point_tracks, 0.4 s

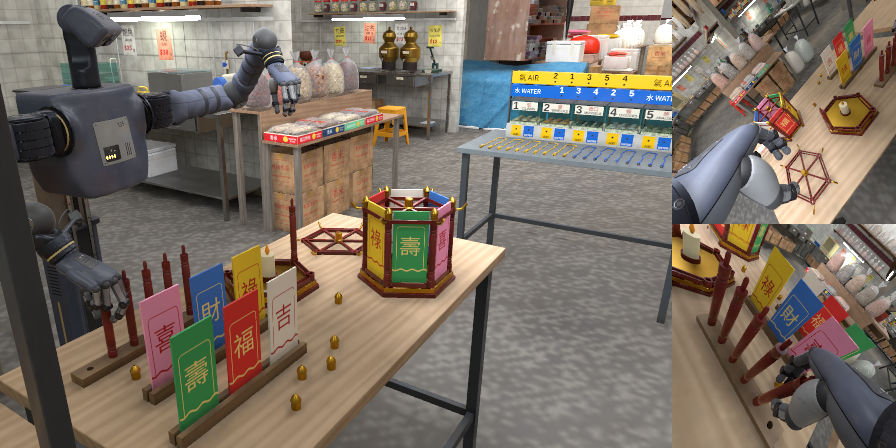R -454 177 1093, 1 94 34, 99 3 -12, 23, tips 15 28 124, 23 66 125, 6 67 124, -10 41 64, -21 39 58. L -159 -337 1640, 1 94 34, -62 -27 74, 40, tips 15 -19 125, 24 -75 126, 6 -74 125, -10 -40 66, -22 -39 59. Base. Camera 652, -1 -94 -34
0: (95.8, 256.8, 1.053)
1: (95.1, 312.1, 1.096)
2: (115.5, 313.3, 1.091)
3: (0.015, 0.028, 0.124)
4: (0.023, 0.066, 0.125)
5: (0.006, 0.067, 0.124)
6: (-0.010, 0.041, 0.064)
7: (-0.021, 0.039, 0.058)
10: (279.6, 67.3, 1.599)
11: (275.8, 108.1, 1.662)
12: (286.8, 110.4, 1.617)
13: (0.015, -0.019, 0.125)
14: (0.024, -0.075, 0.126)
15: (0.006, -0.074, 0.125)
16: (-0.010, -0.040, 0.066)
17: (-0.022, -0.039, 0.059)
base: (0.000, 0.000, 0.000)

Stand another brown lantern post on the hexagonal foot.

0: (96.4, 262.1, 1.057)
1: (95.0, 317.0, 1.100)
2: (116.8, 318.2, 1.094)
3: (0.015, 0.026, 0.124)
4: (0.023, 0.068, 0.126)
5: (0.006, 0.068, 0.125)
6: (-0.010, 0.041, 0.066)
7: (-0.021, 0.039, 0.059)
10: (279.6, 67.3, 1.599)
11: (275.8, 108.1, 1.662)
12: (286.8, 110.4, 1.618)
14: (0.024, -0.074, 0.126)
17: (-0.021, -0.039, 0.059)
base: (0.000, 0.000, -0.001)
